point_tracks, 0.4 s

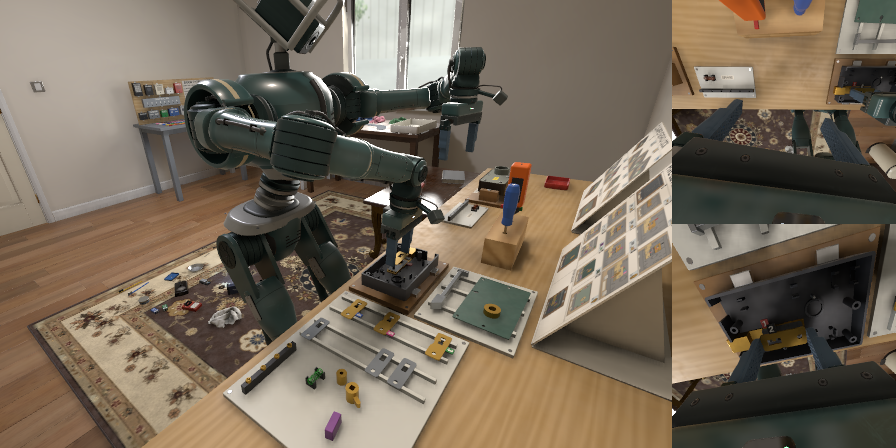R 148 73 814, -3 89 45, -62 34 -71, 60. L 314 -189 885, 3 90 42, -77 29 -57, 110. Base. Camera 454, -3 -91 -42
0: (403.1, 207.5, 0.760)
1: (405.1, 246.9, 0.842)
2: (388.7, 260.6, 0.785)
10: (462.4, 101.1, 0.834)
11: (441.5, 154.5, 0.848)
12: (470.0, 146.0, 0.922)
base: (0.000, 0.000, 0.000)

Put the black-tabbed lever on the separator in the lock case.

0: (402.8, 211.7, 0.764)
1: (404.0, 251.3, 0.843)
2: (389.7, 263.5, 0.793)
10: (462.3, 101.1, 0.834)
11: (441.4, 154.5, 0.848)
12: (470.0, 145.9, 0.922)
